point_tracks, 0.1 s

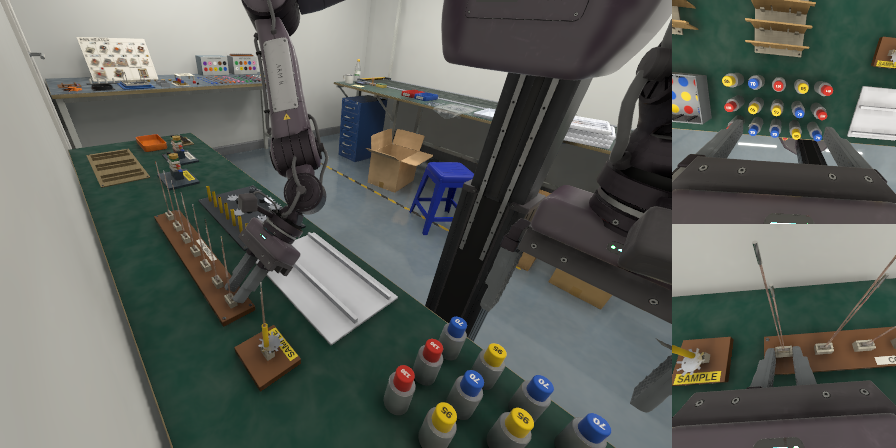R -175 117 536, -58 81 0, -65 -46 61, 23. L 195 99 263, -6 84 55, -65 -45 61, 110. Base. Camera 430, 6 -84 -54
0: (275.9, 233.8, 0.536)
1: (241.9, 296.3, 0.523)
2: (231.0, 281.8, 0.549)
10: (644.6, 220.9, 0.198)
11: (487.2, 292.7, 0.303)
12: (656.2, 396.2, 0.224)
base: (0.000, 0.000, 0.000)

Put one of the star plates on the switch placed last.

0: (278.7, 230.7, 0.537)
1: (244.8, 293.0, 0.524)
2: (233.8, 278.7, 0.550)
10: (644.6, 220.8, 0.198)
11: (487.3, 292.7, 0.303)
12: (656.4, 396.2, 0.224)
